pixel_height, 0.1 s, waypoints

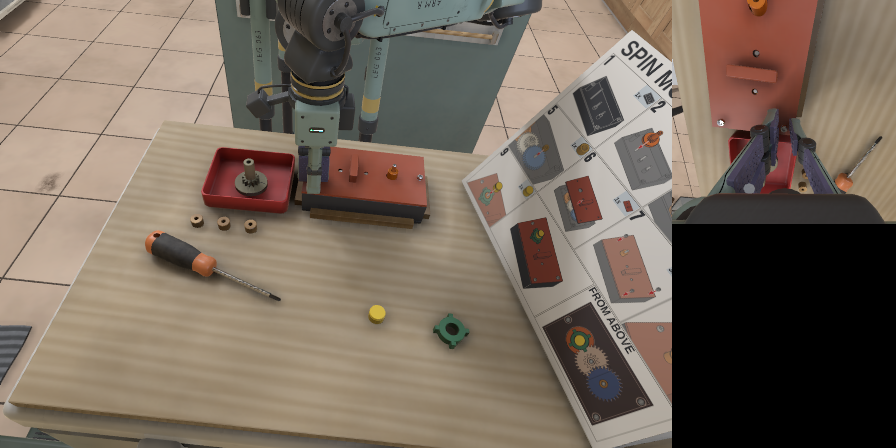R -2 437 441, 0 100 0, 4 0 -100, 14. Base. Camera 516, 5 78 63, 100 -7 0

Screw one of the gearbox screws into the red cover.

R311173079500387500500 B500499500
